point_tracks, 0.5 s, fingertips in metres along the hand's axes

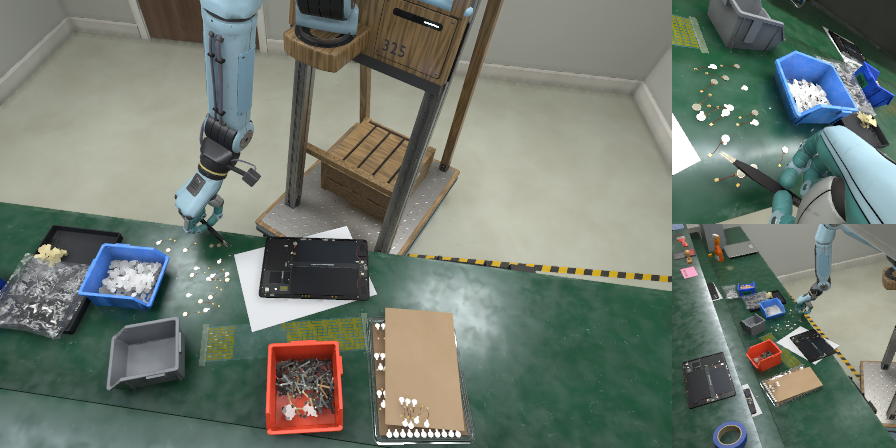R -287 8 901, -4 59 80, -72 54 -43, 0, tips 18 37 106, 19 55 107, 6 44 64, -10 42 58, -22 41 52. Camera 765, 4 -59 -80
0: (193.1, 191.0, 0.805)
1: (210.2, 223.9, 0.905)
2: (202.5, 228.8, 0.897)
3 thumb: (0.018, 0.037, 0.106)
4 index: (0.019, 0.055, 0.107)
5 middle: (0.006, 0.044, 0.064)
6 ring: (-0.010, 0.042, 0.058)
7 little: (-0.022, 0.041, 0.052)

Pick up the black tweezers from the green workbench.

0: (194.4, 188.1, 0.810)
1: (211.7, 222.8, 0.908)
2: (202.4, 223.6, 0.906)
3 thumb: (0.018, 0.040, 0.105)
4 index: (0.019, 0.053, 0.106)
6 ring: (-0.011, 0.042, 0.058)
7 little: (-0.021, 0.041, 0.053)
